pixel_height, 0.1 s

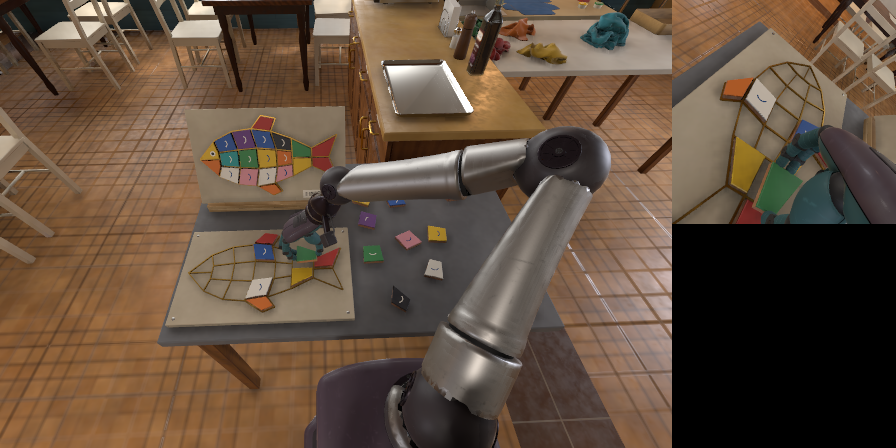R -76 642 412, 14 99 1, -99 14 -2, 47, tips 15 15 124, 24 77 125, 7 77 125, -11 42 56, -22 42 51. Base. Head -3 52. Camera 704, 0 79 62, 100 0 0

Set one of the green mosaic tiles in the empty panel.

R299254054501502500485t501514498i499493499m500492498r500500500l501500501 B500500500 E499500
